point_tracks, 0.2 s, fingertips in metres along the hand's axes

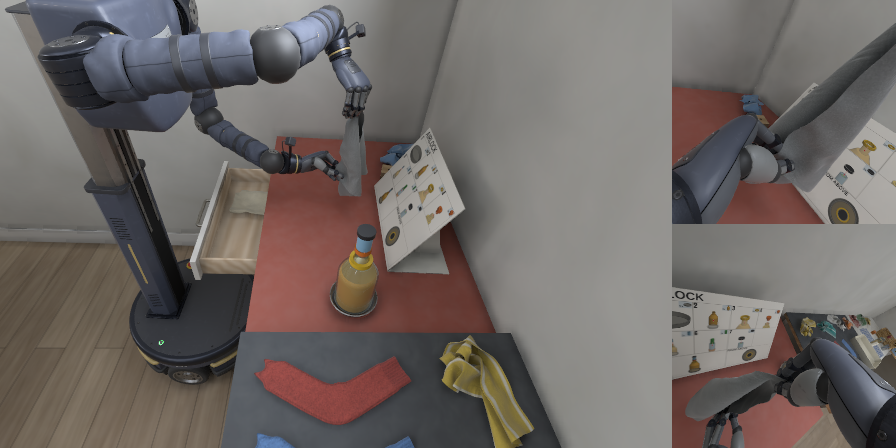R 50 -304 941, -9 72 69, 70 54 -47, 0, tips 15 43 124, 22 51 126, 4 48 126, -13 47 121, -27 49 109. L 17 -162 1115, 84 55 5, -42 69 -58, 0, tips 15 -40 125, 21 -51 126, 4 -50 126, -13 -47 122, -28 -49 109. Base. Camera 1572, 8 -72 -69
0: (359.2, 65.5, 0.858)
1: (350.6, 109.7, 0.946)
2: (356.0, 112.6, 0.936)
3 thumb: (0.015, 0.043, 0.124)
4 index: (0.022, 0.051, 0.126)
5 middle: (0.004, 0.048, 0.126)
6 ring: (-0.013, 0.047, 0.121)
7 little: (-0.027, 0.049, 0.109)
10: (308.9, 151.8, 1.110)
11: (338.9, 174.4, 1.110)
12: (341.4, 170.7, 1.121)
13 thumb: (0.015, -0.040, 0.125)
14 index: (0.021, -0.051, 0.126)
15 middle: (0.004, -0.050, 0.126)
16 ring: (-0.013, -0.047, 0.122)
17 little: (-0.028, -0.049, 0.109)
base: (0.000, 0.000, 0.000)

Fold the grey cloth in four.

0: (354.2, 68.0, 0.850)
1: (348.7, 111.1, 0.943)
2: (354.0, 114.0, 0.934)
3 thumb: (0.016, 0.058, 0.119)
4 index: (0.020, 0.039, 0.122)
5 middle: (0.005, 0.044, 0.124)
10: (307.8, 148.7, 1.112)
11: (337.4, 171.9, 1.114)
12: (340.1, 167.9, 1.125)
13 thumb: (0.016, -0.058, 0.119)
14 index: (0.020, -0.040, 0.122)
15 middle: (0.005, -0.043, 0.123)
